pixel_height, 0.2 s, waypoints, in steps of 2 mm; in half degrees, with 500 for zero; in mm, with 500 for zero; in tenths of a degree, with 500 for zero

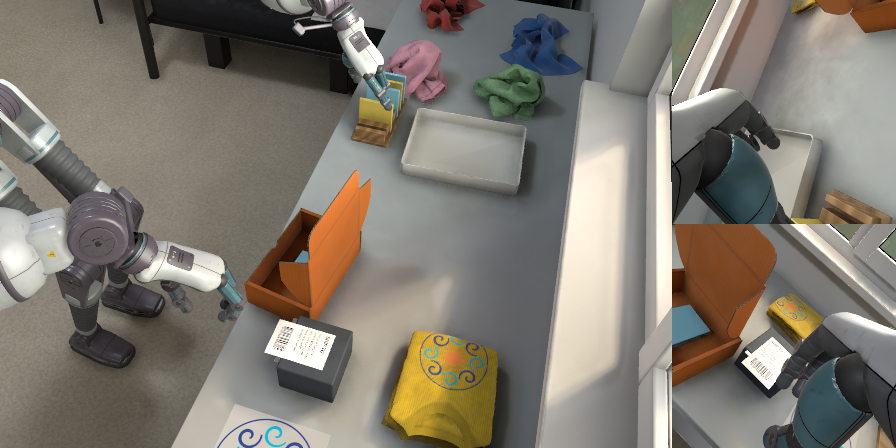R -222 891 597, 0 100 0, 100 0 -4, 44, tips 21 26 153, 30 90 154, 5 91 154. L 87 920 1235, 25 95 19, -56 -2 83, 72, tips 22 5 153, 22 -121 154, 9 -54 93. Base. Camera 1830, 0 75 66, 100 0 0

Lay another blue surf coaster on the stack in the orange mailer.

R205304469500500500501t500500500i500500500 L377079448509461491501t500501500i499499500m500500500 B500500500
